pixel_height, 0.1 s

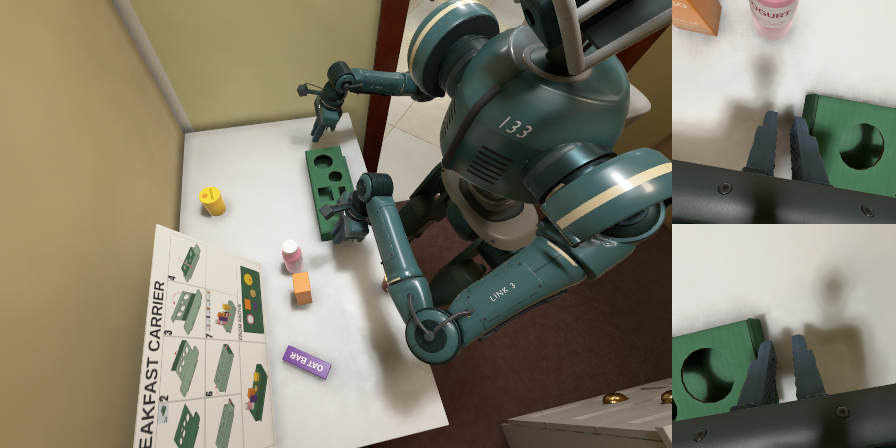R -57 711 739, -37 93 -7, -18 0 98, 17. L 11 712 380, -36 93 -5, -14 -1 99, 14. Base. Camera 791, 1 86 50, 100 -1 0

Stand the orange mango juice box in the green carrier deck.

R310122118500500502534 L334237094502518502536 B500500500
